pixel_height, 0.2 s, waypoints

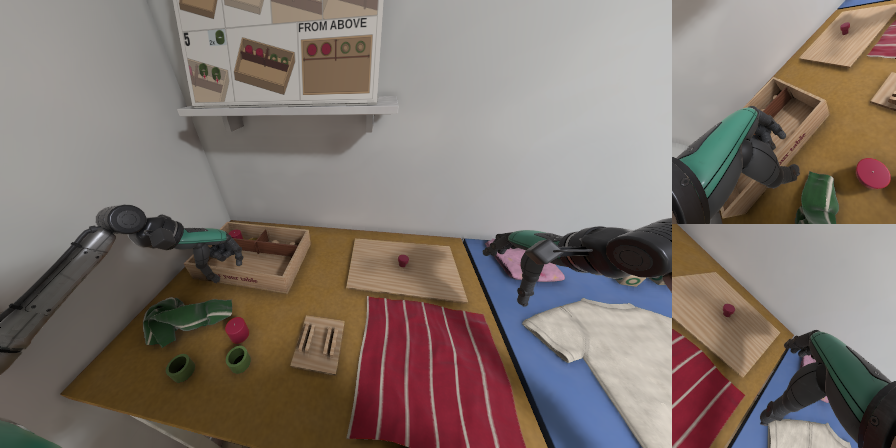R 331 363 313, -3 99 11, -2 -11 99, 96, tips 15 -12 123, 21 106 124, 4 106 125, -13 107 122, -28 104 102. L -278 392 375, 13 99 -9, -58 0 -82, 29, tips 15 -17 125, 15 -77 126, 6 -44 74, -10 -40 66, -21 -39 60. Base. Head 14 26. Camera 491, -2 58 81, 100 4 0

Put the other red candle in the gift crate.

R504272129t500500500i500500500r500500500l500500500 L226281099499528500499t500500500i500500500m500500500r500500500l500500500
